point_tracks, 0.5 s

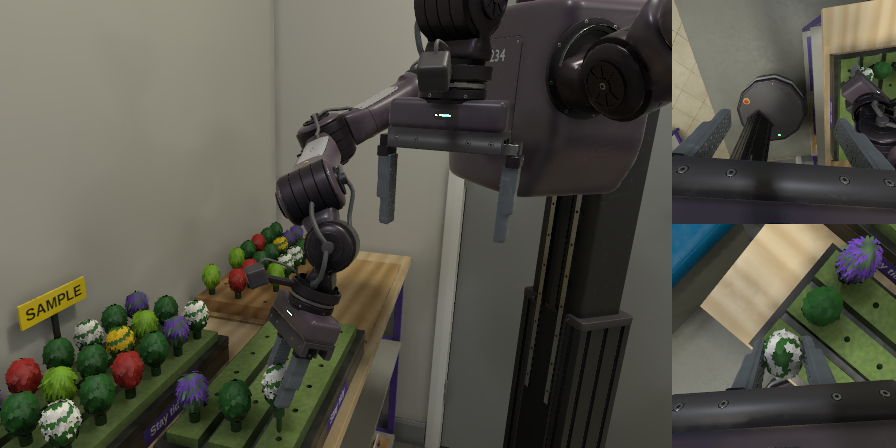R -79 222 642, -36 93 8, -48 -25 84, 36. L 109 -5 494, -2 96 28, -88 -15 46, 110. Base. Camera 546, 2 -96 -28
0: (308.1, 305.7, 0.633)
1: (284.8, 399.1, 0.618)
2: (269.0, 376.3, 0.666)
10: (450.6, 99.1, 0.461)
11: (382.4, 209.8, 0.524)
12: (505.3, 228.4, 0.464)
base: (0.000, 0.000, 0.000)

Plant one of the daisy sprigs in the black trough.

0: (307.7, 324.9, 0.642)
1: (284.1, 416.5, 0.629)
2: (269.6, 394.5, 0.673)
10: (450.0, 98.9, 0.461)
11: (382.0, 209.6, 0.524)
12: (504.8, 228.0, 0.465)
